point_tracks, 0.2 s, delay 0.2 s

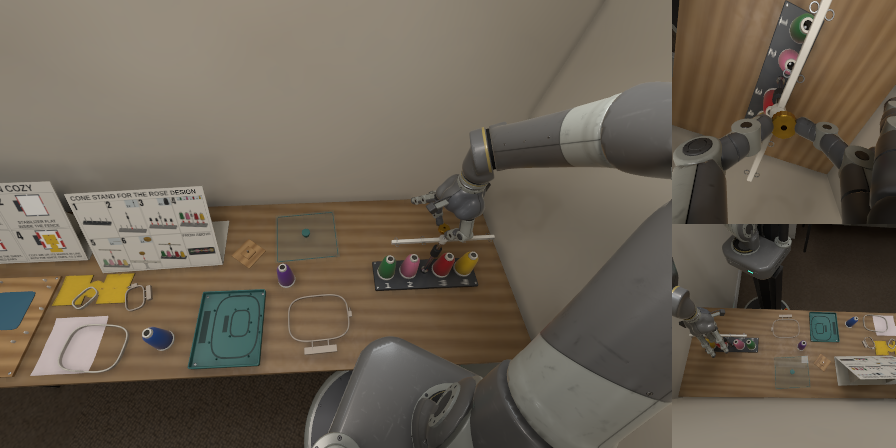R 296 6 799, -1 54 84, -38 -78 50, 21, tips 0 -23 175, 30 108 170, 0 21 178, -30 108 170. Base. Head 26 57. Camera 981, 0 -54 -84
0: (460.4, 198.3, 0.698)
1: (448.6, 231.4, 0.788)
2: (440.0, 219.6, 0.809)
3: (0.000, -0.023, 0.175)
4: (0.030, 0.108, 0.170)
5: (0.000, 0.021, 0.178)
6: (-0.030, 0.108, 0.170)
base: (0.000, 0.000, 0.000)
head: (0.450, 1.000)

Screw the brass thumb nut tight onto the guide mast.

0: (462.9, 204.7, 0.714)
1: (450.1, 234.2, 0.808)
2: (444.2, 226.9, 0.821)
3: (0.000, 0.002, 0.164)
4: (0.030, 0.109, 0.169)
5: (0.000, -0.017, 0.158)
